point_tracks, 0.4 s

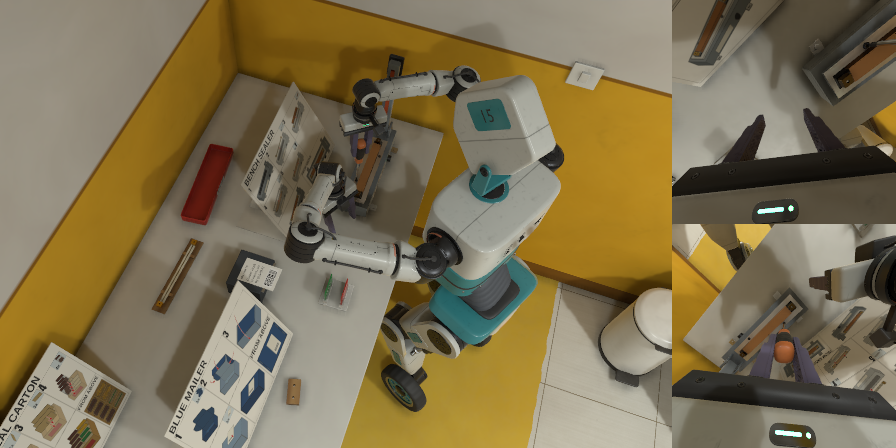R 72 -225 1927, -4 49 87, -95 26 -19, 29. L 19 -6 1979, 14 53 84, 76 -60 25, 72. Base. Camera 1788, 4 -50 -87
0: (361.6, 124.4, 1.823)
1: (366.2, 147.3, 1.932)
2: (351.2, 151.1, 1.923)
10: (335.8, 199.8, 1.878)
11: (352.3, 212.4, 1.990)
12: (330.0, 230.0, 1.967)
base: (0.000, 0.000, 0.000)

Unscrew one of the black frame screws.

0: (361.8, 125.6, 1.828)
1: (362.0, 150.7, 1.932)
2: (355.4, 149.9, 1.933)
10: (335.8, 199.8, 1.878)
11: (352.3, 212.5, 1.990)
12: (330.0, 230.0, 1.967)
